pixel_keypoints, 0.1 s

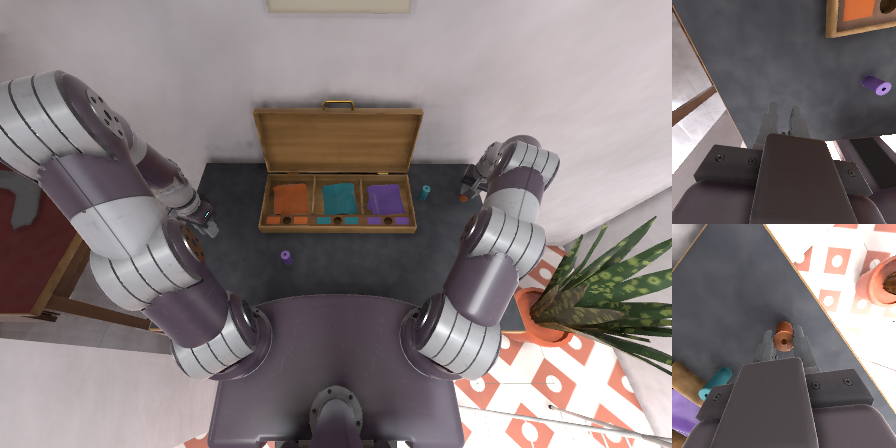R 473 -116 908, 12 32 94, 87 42 -25, 27. L -355 17 711, 0 51 86, 94 30 -18, 19. Base. Head 0 60. Camera 1577, 0 -50 -87

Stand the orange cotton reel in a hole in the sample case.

R646423492628446490634450497 L352471500 E500499
